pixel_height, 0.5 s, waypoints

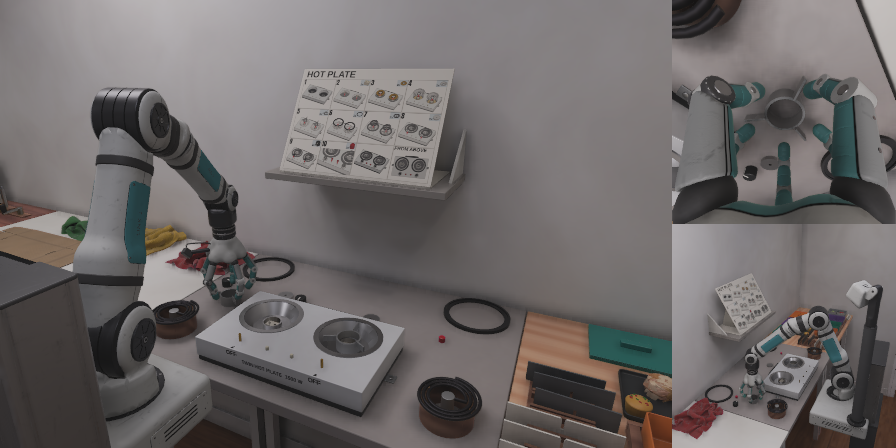R -292 564 1092, 0 100 0, 55 0 84, 81, tips 0 -48 146, 46 -15 146, 28 39 146, -29 40 146, -46 -15 146. Base. Camera 609, 0 33 94, 100 1 0

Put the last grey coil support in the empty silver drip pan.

R229292027500500500484t500508500i493502500m495492500r504494500l507502500 B500500500
